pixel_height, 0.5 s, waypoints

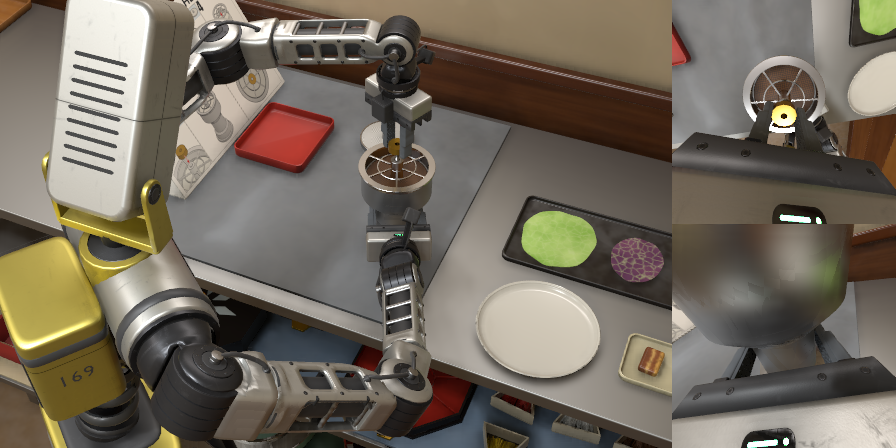R 69 1168 1192, 0 17 98, 100 0 0, 74. L 70 1008 1191, 0 100 0, 65 0 -76, 30. Base. Camera 1250, -2 71 71, 100 3 0

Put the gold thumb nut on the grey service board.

R395211082500500500490 L378106254500500500470 B500500500
